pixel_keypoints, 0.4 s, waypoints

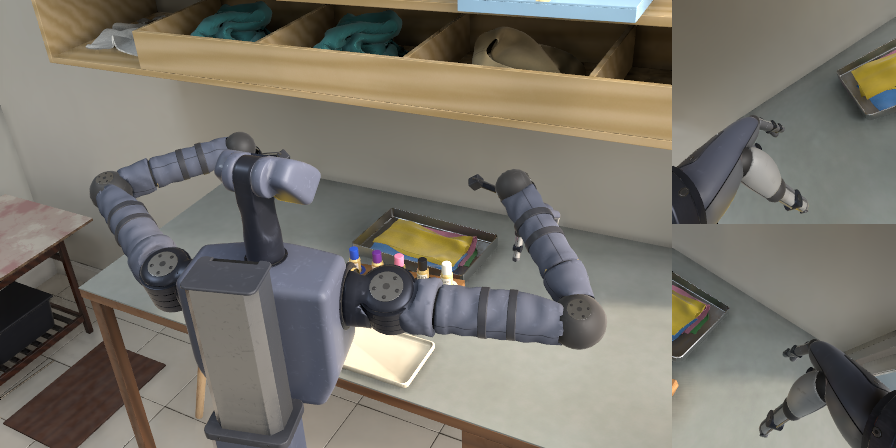R 426 43 1670, 9 85 52, 66 -44 61, 96, tips 15 -12 123, 24 104 125, 6 106 125, -10 40 66, -21 39 59. L -156 -68 1965, 10 85 52, -34 52 -78, 96, tips 15 12 123, 24 -106 124, 7 -107 126, -10 -41 66, -22 -39 60. Base. Camera 1128, -10 -85 -52

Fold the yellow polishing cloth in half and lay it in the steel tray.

R699462491682551491710515491t500500500i500501500m500500500r500500500l500500499 L424399498423478497440445498t500500500i500500500m500500500r500500500l500500500 B500500500
